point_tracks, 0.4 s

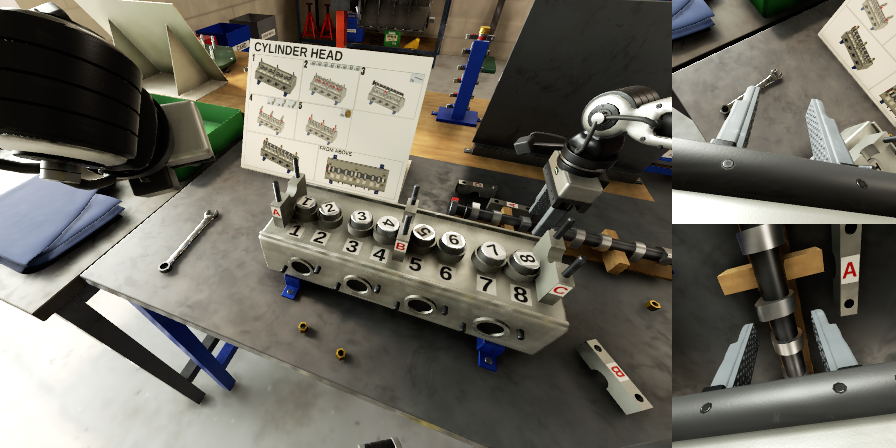R 388 -9 532, 0 69 72, 35 -68 65, 50. L -206 -77 343, -31 -5 95, 91 -29 28, 45. Base. Head -9 46. Camera 433, 0 -69 -72
0: (577.4, 165.8, 0.446)
1: (540.3, 231.3, 0.510)
2: (535.9, 206.8, 0.555)
10: (130.7, 137.9, 0.230)
11: (196.2, 154.9, 0.353)
12: (138.7, 167.2, 0.334)
base: (0.000, 0.000, 0.000)
head: (-0.161, 0.804)

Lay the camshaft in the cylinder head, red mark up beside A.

0: (570.1, 175.8, 0.460)
1: (534.8, 238.3, 0.524)
2: (531.0, 213.7, 0.569)
10: (131.0, 138.0, 0.230)
11: (196.3, 155.0, 0.353)
12: (138.9, 167.2, 0.335)
